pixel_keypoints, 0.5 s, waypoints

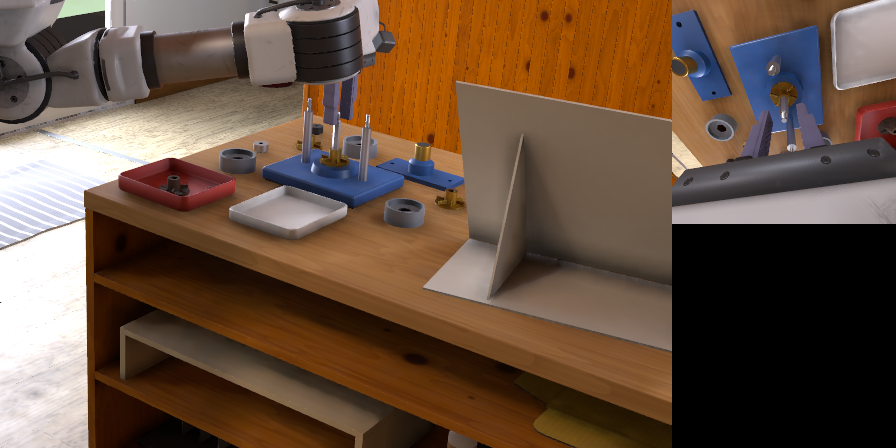R 4 -170 1725, -8 92 38, -57 27 -77, 32. Base. Camera 608, 7 -92 -38

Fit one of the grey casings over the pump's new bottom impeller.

R540182459548295469515310450 B500500500
